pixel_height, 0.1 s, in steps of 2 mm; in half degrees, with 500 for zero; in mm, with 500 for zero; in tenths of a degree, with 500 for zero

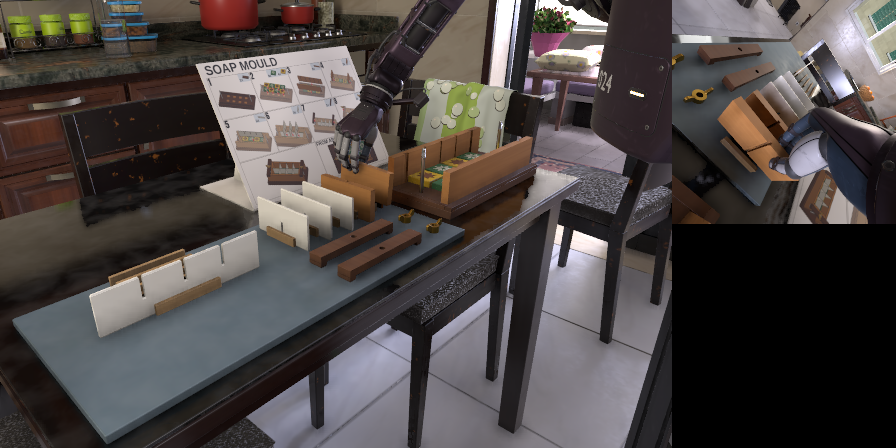R 37 319 959, -11 99 9, -63 0 -77, 8, tips 13 27 105, 18 48 106, 3 47 105, -11 44 103, -23 43 92. Base. Camera 1166, 0 42 91, 100 1 0

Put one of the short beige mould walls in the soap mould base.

R361147440500500500492t500511497i500494499m500499500r500498500l500500500 B500500500
